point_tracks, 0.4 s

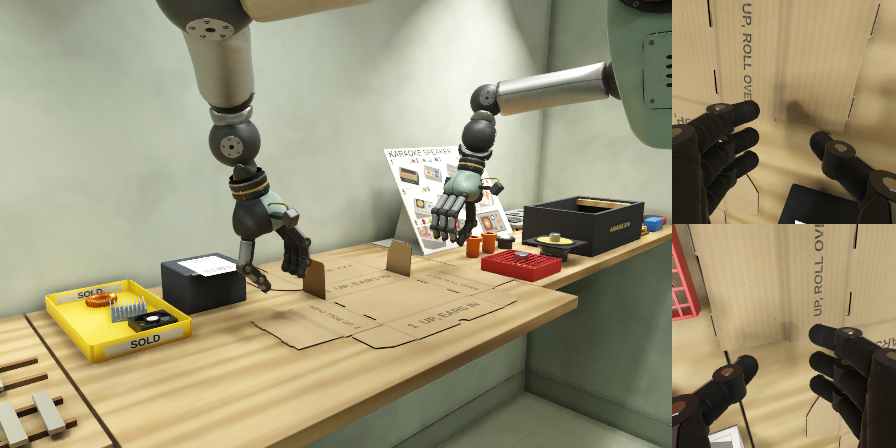R 264 27 1135, -25 97 -2, -73 -21 -65, 40, tips 0 -30 145, 23 28 146, 0 28 146, -23 28 146. L -96 84 846, 24 89 39, -74 42 -52, 40, tips 0 30 145, 23 -27 147, 0 -27 147, -23 -27 147. Base. Camera 321, 0 -98 -19
0: (465.6, 183.2, 1.138)
1: (460.2, 237.3, 1.155)
2: (444.7, 232.2, 1.116)
3: (0.000, -0.030, 0.145)
4: (0.023, 0.028, 0.146)
5: (0.000, 0.028, 0.146)
6: (-0.023, 0.028, 0.146)
10: (256.5, 208.5, 0.800)
11: (263.4, 281.8, 0.831)
12: (291.9, 264.7, 0.862)
13: (0.000, 0.030, 0.145)
14: (0.023, -0.027, 0.147)
15: (0.000, -0.027, 0.147)
16: (-0.023, -0.027, 0.147)
base: (0.000, 0.000, 0.000)

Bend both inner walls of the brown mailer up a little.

0: (467.4, 194.0, 1.155)
1: (466.0, 246.5, 1.180)
2: (450.2, 244.8, 1.141)
4: (0.023, 0.028, 0.147)
5: (0.000, 0.028, 0.147)
6: (-0.023, 0.028, 0.147)
10: (247.6, 225.0, 0.800)
11: (247.5, 299.9, 0.821)
12: (278.0, 285.4, 0.855)
14: (0.023, -0.028, 0.147)
15: (0.000, -0.028, 0.147)
16: (-0.023, -0.028, 0.147)
